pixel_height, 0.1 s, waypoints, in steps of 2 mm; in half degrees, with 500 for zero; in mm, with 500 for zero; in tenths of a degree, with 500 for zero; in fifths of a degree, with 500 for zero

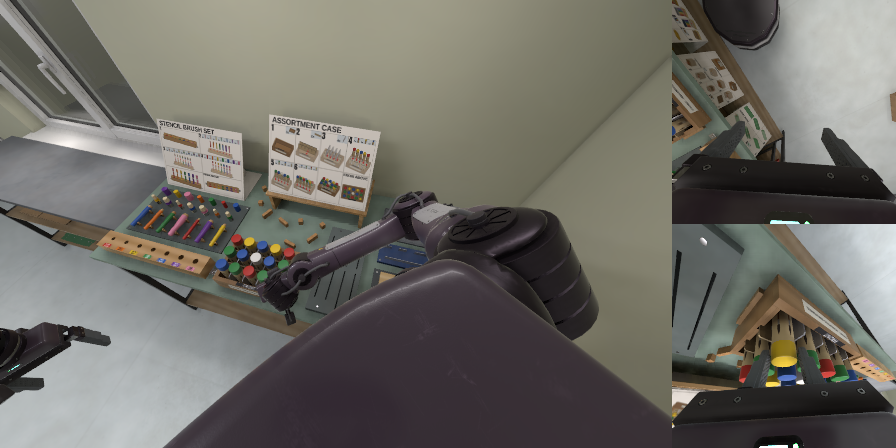R -184 703 284, -28 83 49, -87 0 -49, 40. L -555 565 48, 0 100 0, -76 0 -65, 110. Base. Head -41 54. Camera 1632, 0 81 58, 100 0 0

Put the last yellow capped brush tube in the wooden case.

R276278468500500500503 L070360534500500500500 B500500500 E503500
